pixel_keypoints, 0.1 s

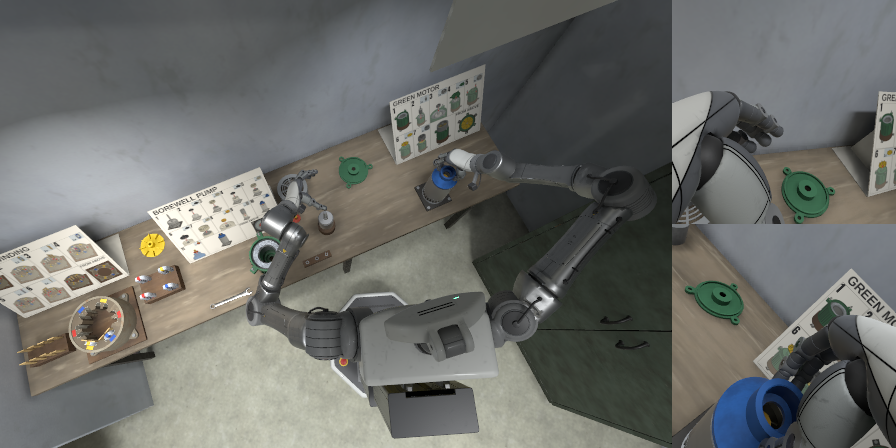R 414 -190 1310, 0 28 96, -68 -71 21, 48, tips 13 18 134, 26 82 135, 7 83 135, -11 46 60. L -57 -118 1228, 73 -5 68, 32 91 -27, 104, tips 8 15 130, 25 -117 132, 7 -117 133, -12 -118 128. Base. Camera 1436, -1 -28 -96

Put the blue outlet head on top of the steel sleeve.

R621400498614430499605414497t502523495i499488498m499487497r500500500 L455447500t500500499i500500500r500501500 B500500500
